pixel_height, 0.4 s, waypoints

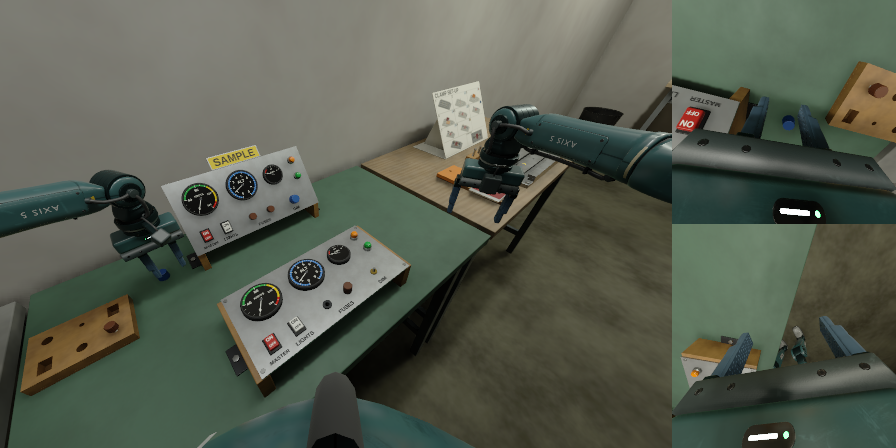R 333 362 478, 0 100 -1, 92 0 -39, 94. L -390 447 380, 1 100 -1, -74 0 -67, 42. Base. Head 0 40. Camera 527, 0 64 77, 100 0 0

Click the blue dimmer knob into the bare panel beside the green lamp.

R473211165 L155265045501499501500 B500500500
